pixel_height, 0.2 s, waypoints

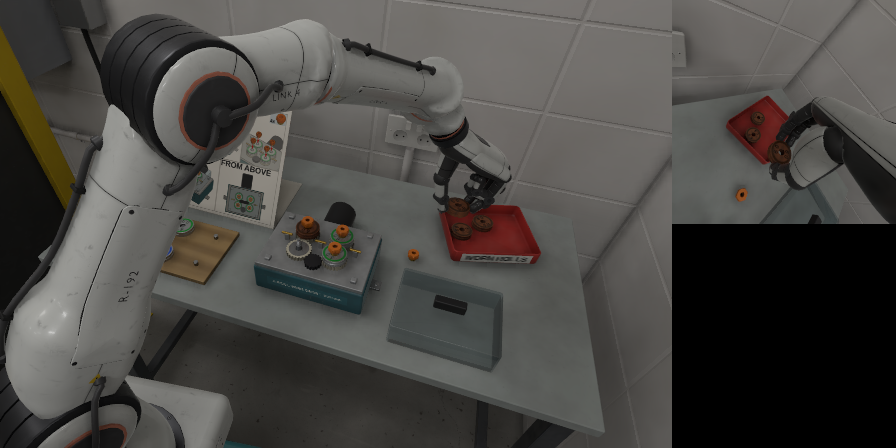R 276 543 653, -2 100 -2, 97 2 23, 42, tips 21 35 177, 34 98 178, 9 98 177, -14 60 80, -31 60 72. Base. Camera 699, 3 68 73, 100 -4 0

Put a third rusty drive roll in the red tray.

R480204143502490498486t502519496i499489497m500491497r500500500l501500500 B500500500
